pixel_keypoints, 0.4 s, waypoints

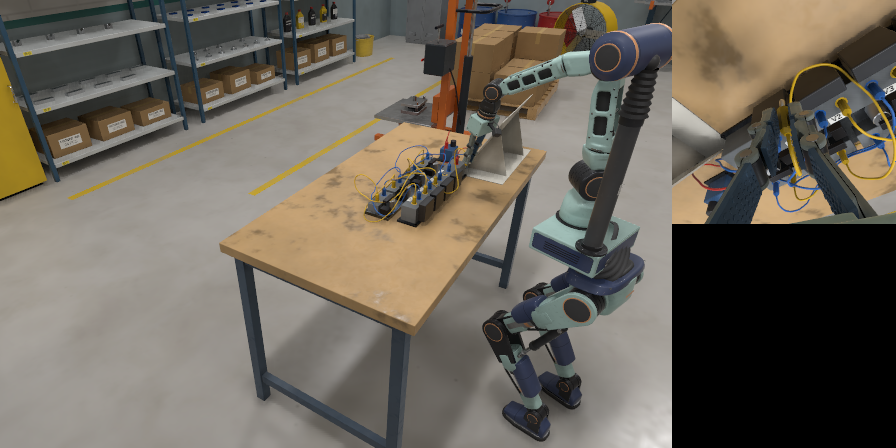R 500 -249 1810, -13 71 69, -81 33 -48, 13. Base. Camera 944, -2 -85 -53

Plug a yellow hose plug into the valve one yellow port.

R634370533619401534616404537 B500500500
